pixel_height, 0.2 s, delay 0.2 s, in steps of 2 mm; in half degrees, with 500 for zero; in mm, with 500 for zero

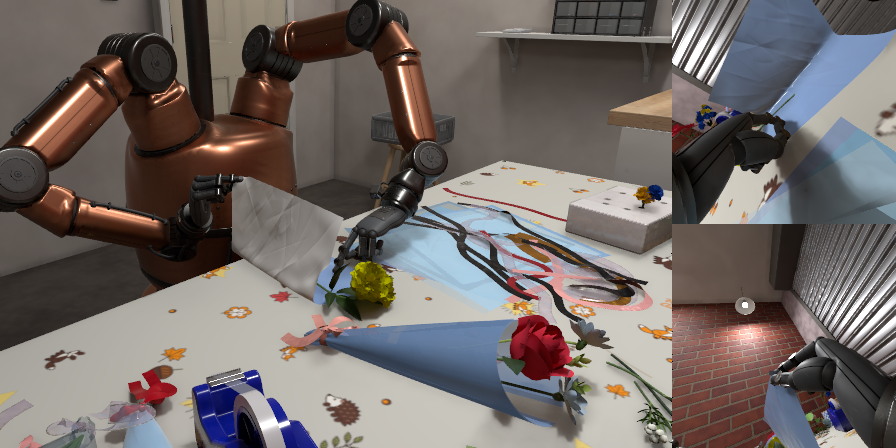R -162 267 909, 93 -31 -19, -36 -72 -60, 0, tips 11 37 105, 14 45 106, 5 37 58, -8 35 51. L 47 403 860, -17 97 -19, 65 25 71, 0, tips 27 -65 80, 24 -92 102, 4 -34 54, -9 -32 49. Camera 1148, 0 35 94, 100 -1 0

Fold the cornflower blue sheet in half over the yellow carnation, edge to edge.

Rt502507498i501494498m500500501 L361269372500502500500t500500500i500500500m500500500r500500501
